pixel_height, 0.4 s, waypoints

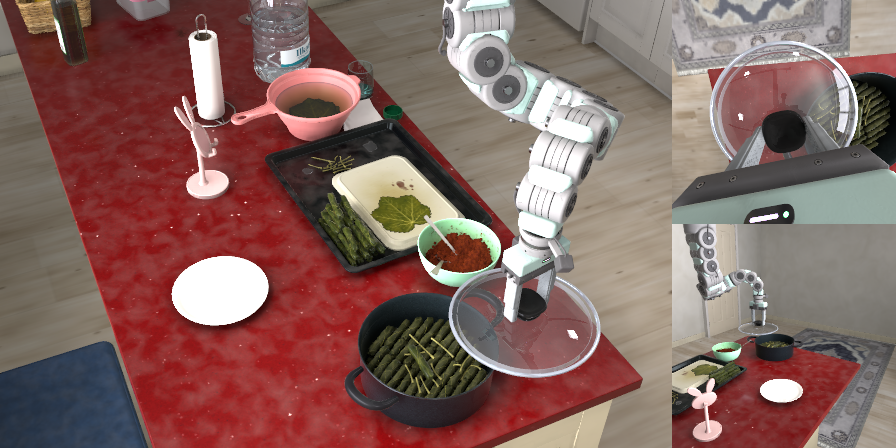R 332 1165 1114, 0 100 0, -84 0 -54, 64. Base. Camera 1335, -1 66 75, 100 1 0

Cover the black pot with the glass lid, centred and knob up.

R450311172500500501490 B500500500
